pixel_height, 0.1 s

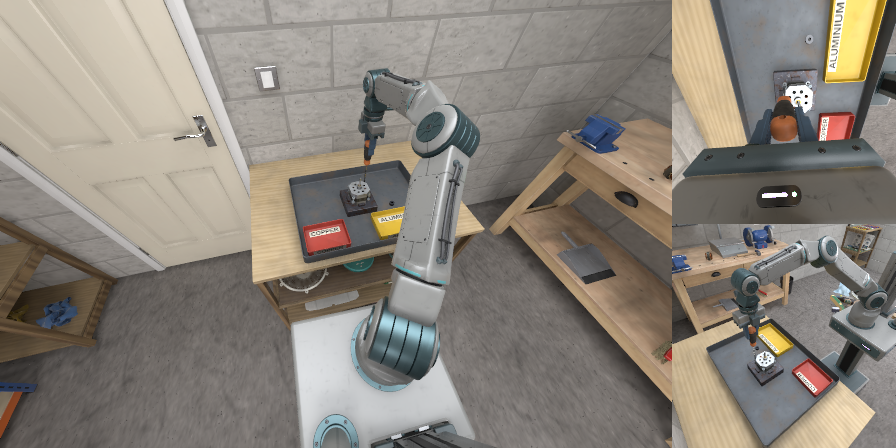R 124 496 738, 0 100 1, 28 1 -96, 31. Base. Camera 757, 0 79 61, 100 0 0

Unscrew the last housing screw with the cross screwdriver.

R368149255498440501469 B500500500
